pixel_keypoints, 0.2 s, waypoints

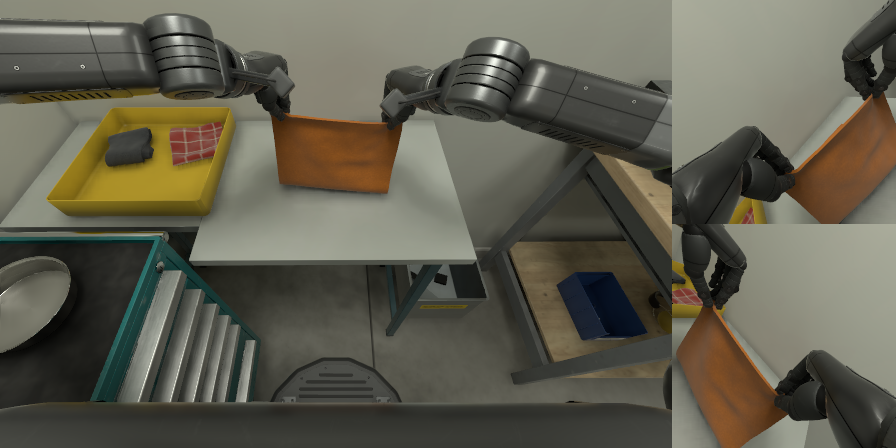R 101 -193 535, -10 30 95, -33 -91 25, 0, tips 14 42 125, 21 51 126, 4 50 125, -13 47 122, -28 49 109. L -99 -211 525, 10 31 95, -32 91 -26, 0, tips 15 -37 125, 20 -50 126, 5 -47 125, -12 -47 122, -28 -49 109. Base. Head 0 55. Camera 533, 0 -56 -83

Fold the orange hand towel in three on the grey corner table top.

R576223502555318501550302503t503523490i499486494m501494497r500500500l501500500 L423194501444296501448283501t502476490i499515494m500506497l500500500 B500500500
